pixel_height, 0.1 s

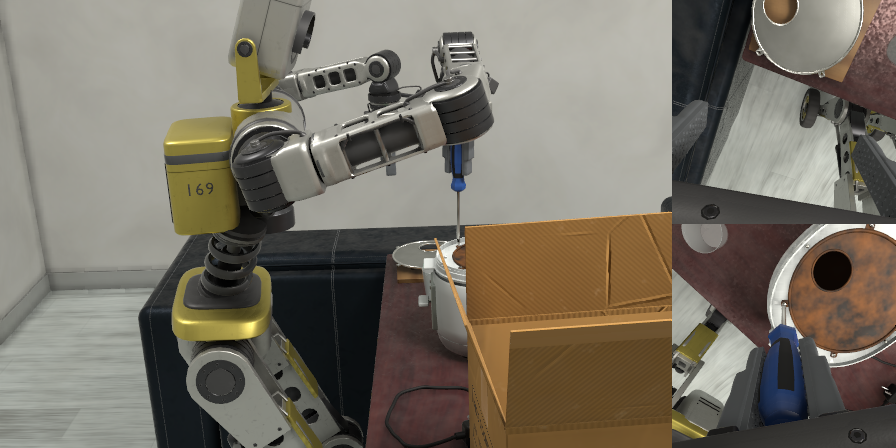R 185 493 1668, -2 100 2, 82 3 -58, 24. L 73 576 2020, 0 100 0, 6 0 -100, 110. Base. Camera 817, -2 33 94, 100 7 0

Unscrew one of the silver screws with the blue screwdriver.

R457164327500520500476 L387161241
